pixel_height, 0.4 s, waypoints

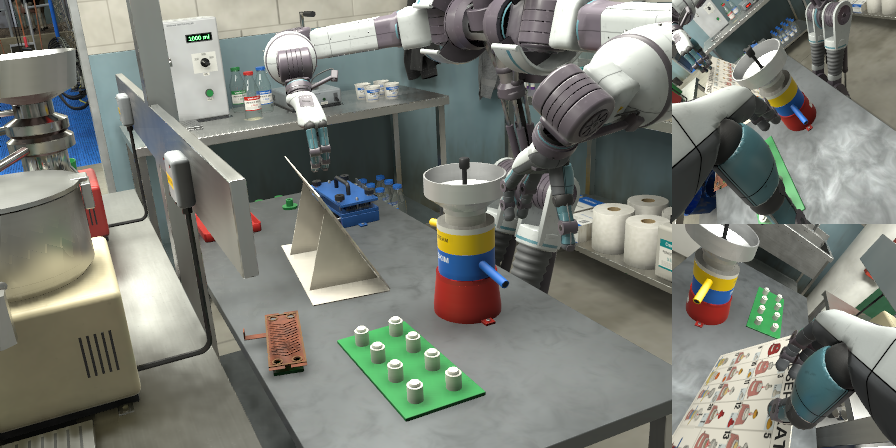R -82 412 1630, 0 100 0, 15 0 -99, 41, tips 22 27 154, 33 88 154, 9 88 155. L 301 411 1057, -1 100 0, 24 0 -97, 119, tips 21 22 147, 30 -137 149, 5 -138 150. Base. Camera 716, -3 34 94, 100 9 0

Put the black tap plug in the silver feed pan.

done
